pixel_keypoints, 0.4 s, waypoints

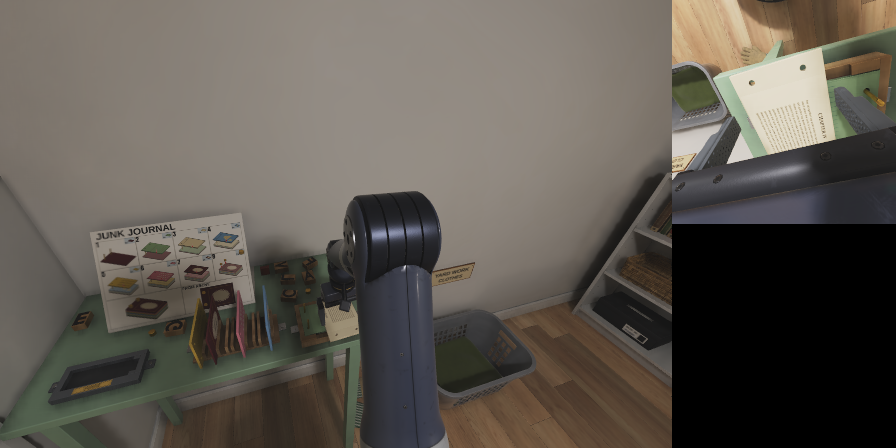R 20 258 766, 1 84 55, -95 19 -26, 110. Base. Camera 696, 0 -85 -53

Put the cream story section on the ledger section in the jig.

R506597525526633520484651520 B500500500
